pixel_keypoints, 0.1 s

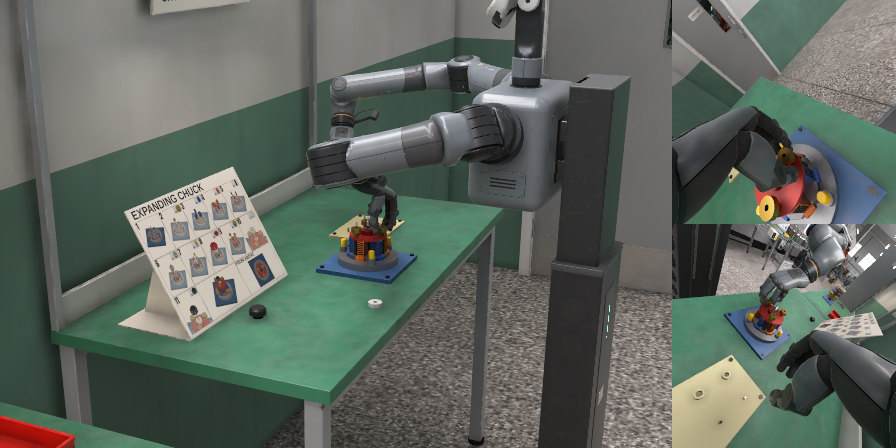R 28 -134 2518, 0 95 30, -12 30 -95, 28, tips 17 25 123, 26 69 125, 6 70 124, -13 40 66. L 115 6 2277, -1 95 31, -64 23 -74, 28, tips 17 -24 123, 26 -69 125, 6 -69 125, -13 -40 66. Base. Camera 813, 0 -95 -31

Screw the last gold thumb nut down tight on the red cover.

R509363500510422502508431498t500500500i501501500m500500501r500500500 L546434500542506500547499500t500500500i500500500m500500500r500500500 B500500500
